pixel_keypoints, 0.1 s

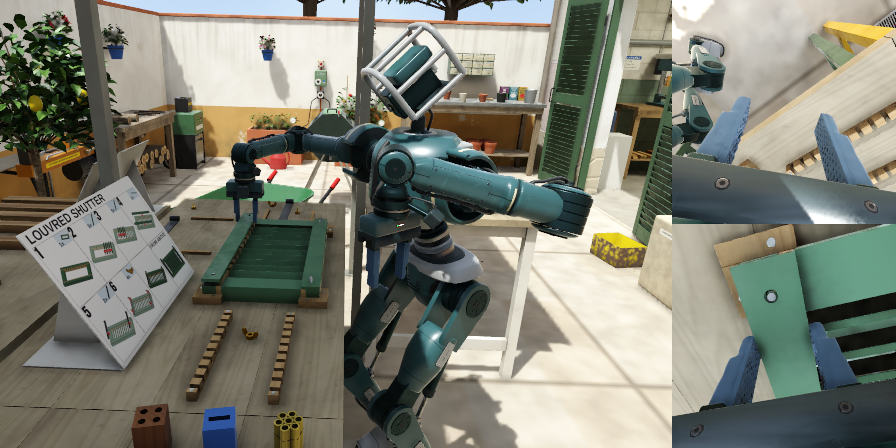R -286 -20 1523, -3 94 34, 100 4 -2, 44. L 94 95 878, -3 94 34, -80 18 -58, 58. Base. Camera 569, 3 -94 -34

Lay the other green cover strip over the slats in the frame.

R409436501402490500418491501 B500500500
